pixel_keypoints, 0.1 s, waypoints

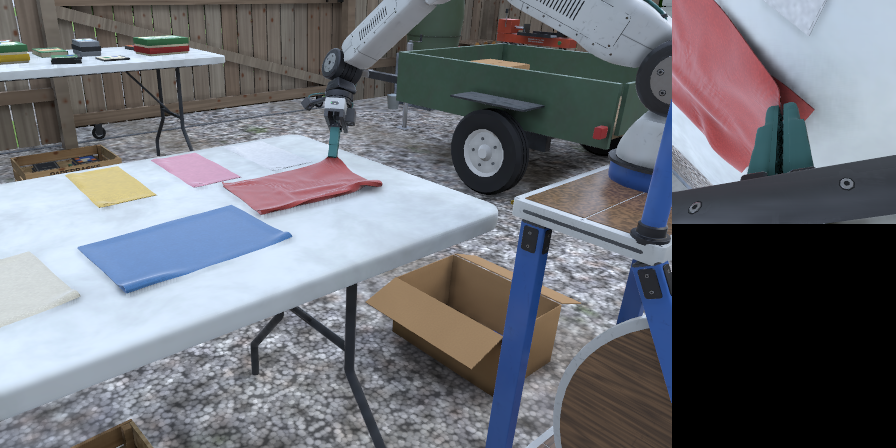R -7 -171 1374, -10 98 -18, 12 19 97, 2. Camera 1159, 2 -92 -40

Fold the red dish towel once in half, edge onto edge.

R502327505496393501499400509
